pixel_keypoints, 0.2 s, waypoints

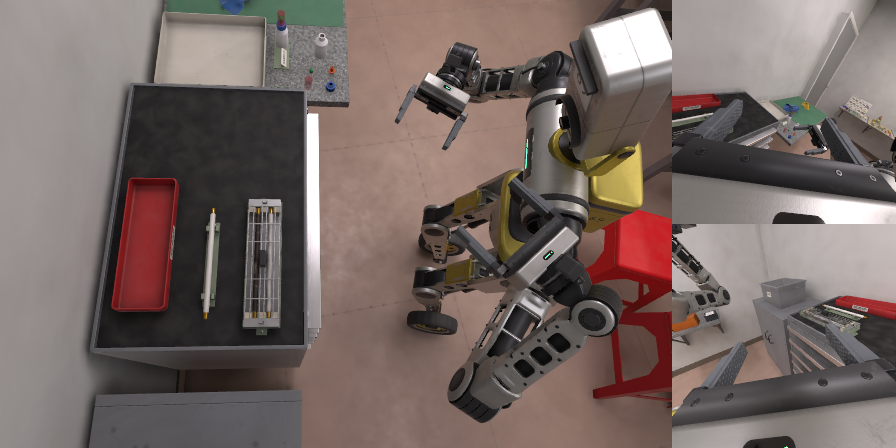R 193 -206 1020, -47 85 -23, -87 -49 -1, 110. L 243 -23 726, -65 -71 27, 76 -63 16, 110. Base. Camera 1058, 9 -34 -94

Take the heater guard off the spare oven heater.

R608297500603374500568345500 L710561500671451496632504505
